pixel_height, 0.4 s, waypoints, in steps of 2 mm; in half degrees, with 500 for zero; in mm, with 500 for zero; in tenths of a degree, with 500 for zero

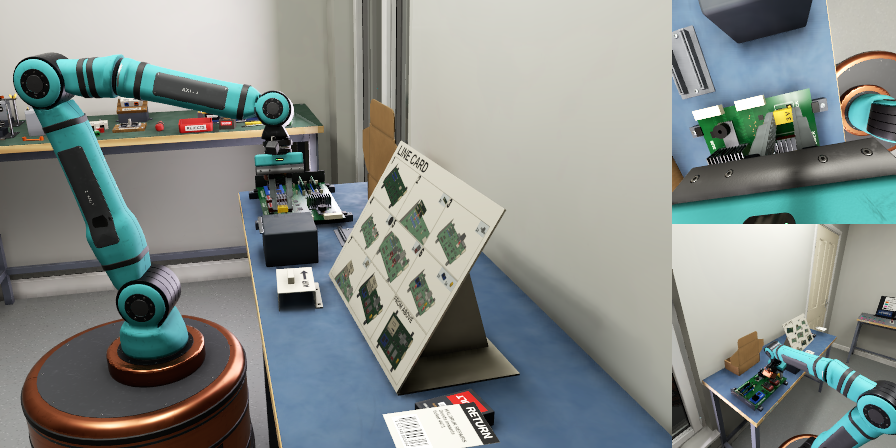R -141 507 1511, 5 96 -27, -98 0 -18, 24. Base. Camera 1422, -1 35 94, 100 2 0

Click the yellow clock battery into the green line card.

R281206455500500500476 B500500500
